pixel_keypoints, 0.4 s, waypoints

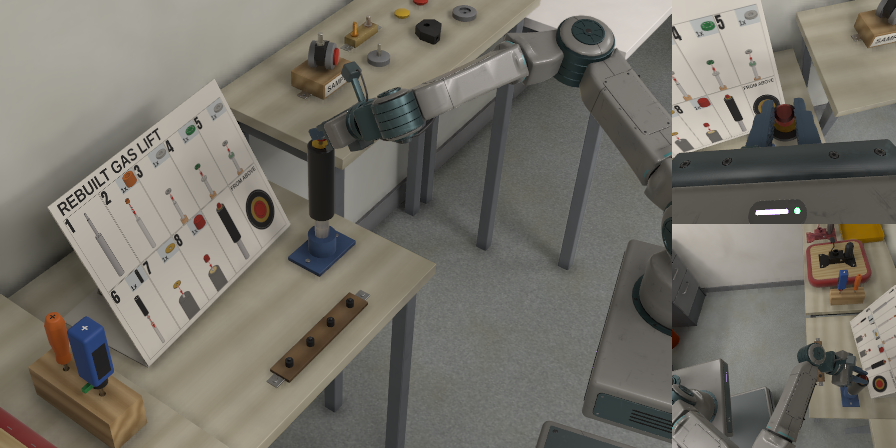R -25 -168 1761, -55 3 83, 73 -47 50, 21. Camera 1355, 0 -74 -67

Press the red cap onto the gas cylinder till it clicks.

R523357507481372509489365503
